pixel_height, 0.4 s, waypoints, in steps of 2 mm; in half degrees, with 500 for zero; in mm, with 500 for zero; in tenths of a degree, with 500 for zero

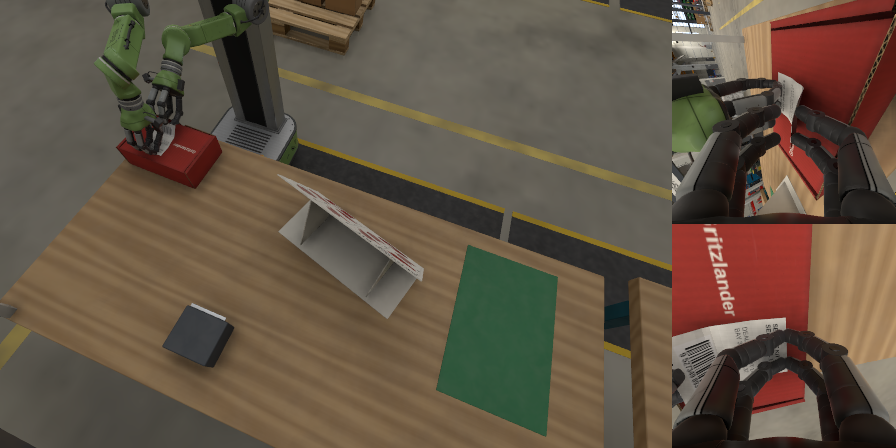R -550 817 668, -8 98 -20, -38 -21 -90, 0, tips 18 -5 144, 18 5 146, -18 6 146, -18 -4 145. L -517 785 753, -18 51 -84, 19 86 48, 15, tips 18 20 146, 18 -11 146, -18 -11 146, -18 17 146. Base. Camera 1716, 4 89 45, 100 -4 0

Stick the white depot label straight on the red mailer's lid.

R150148445501500500500t500510495i500480489m500480490r500517491 L162121464500499500499t500500501i500500500m500500500r500501500 B499499500
